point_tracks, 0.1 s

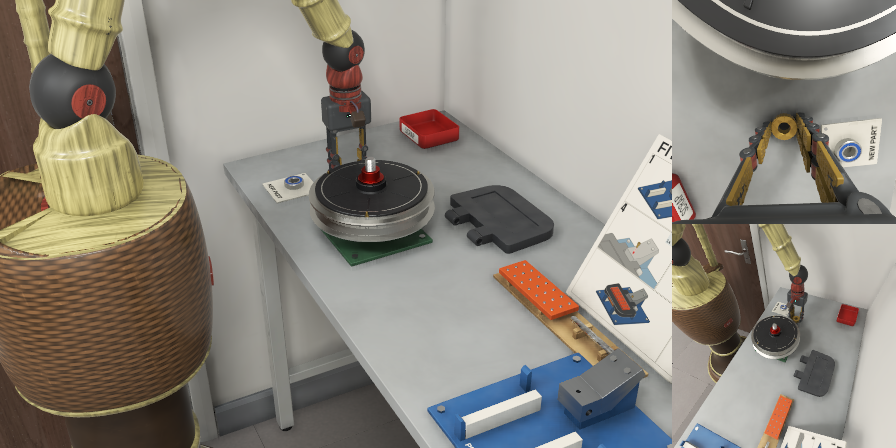R 28 -101 1767, 5 85 53, -94 21 -26, 40. Base. Camera 874, -5 -85 -53
0: (345.9, 123.1, 1.704)
1: (361.6, 172.3, 1.775)
2: (334.9, 178.0, 1.760)
base: (0.000, 0.000, 0.000)

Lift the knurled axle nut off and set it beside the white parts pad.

0: (345.8, 124.0, 1.704)
1: (364.5, 172.6, 1.776)
2: (331.8, 179.4, 1.758)
